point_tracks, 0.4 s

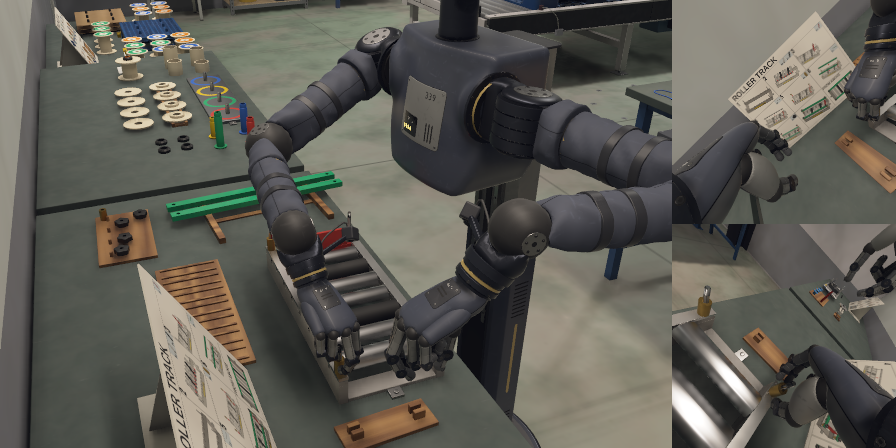R 5 222 1137, 1 88 47, 57 38 -72, 25, tips 15 26 124, 24 67 126, 6 67 125, -10 40 64, -21 39 59. L 114 182 896, 2 87 49, 97 -12 19, 27, tips 15 -26 125, 24 -68 126, 6 -68 125, -10 -40 66, -21 -39 59. Base. Camera 830, -2 -87 -49
0: (337.7, 296.7, 1.081)
1: (330.2, 350.1, 1.154)
2: (346.1, 364.4, 1.121)
3: (0.015, 0.026, 0.124)
4: (0.024, 0.067, 0.126)
5: (0.006, 0.067, 0.125)
6: (-0.010, 0.040, 0.064)
7: (-0.021, 0.039, 0.059)
10: (427.1, 286.6, 0.838)
11: (439.7, 360.1, 0.900)
12: (405.2, 365.9, 0.892)
13: (0.015, -0.026, 0.125)
14: (0.024, -0.068, 0.126)
15: (0.006, -0.068, 0.125)
16: (-0.010, -0.040, 0.066)
17: (-0.021, -0.039, 0.059)
base: (0.000, 0.000, 0.000)

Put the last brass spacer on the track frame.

0: (335.0, 271.7, 1.063)
1: (327.5, 327.4, 1.136)
2: (343.6, 341.6, 1.102)
4: (0.024, 0.068, 0.125)
5: (0.006, 0.068, 0.125)
6: (-0.010, 0.040, 0.066)
7: (-0.021, 0.039, 0.060)
10: (427.1, 286.6, 0.838)
11: (439.8, 360.1, 0.900)
12: (405.2, 365.9, 0.892)
13: (0.015, -0.025, 0.125)
17: (-0.021, -0.039, 0.060)
